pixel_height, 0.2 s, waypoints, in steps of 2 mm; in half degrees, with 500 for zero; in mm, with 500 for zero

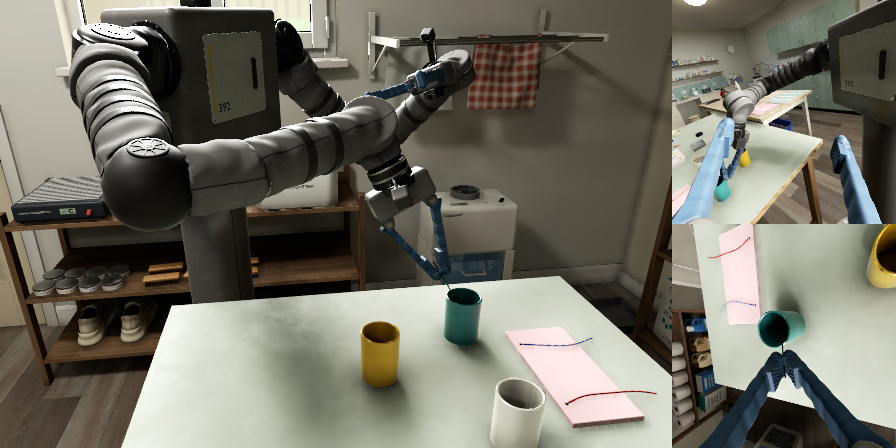R 157 375 711, 45 89 -11, -88 42 -21, 0. L 118 137 1046, -66 7 -75, -69 36 63, 124. Camera 1279, -1 38 92, 100 2 0

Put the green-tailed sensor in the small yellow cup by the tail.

R437264455
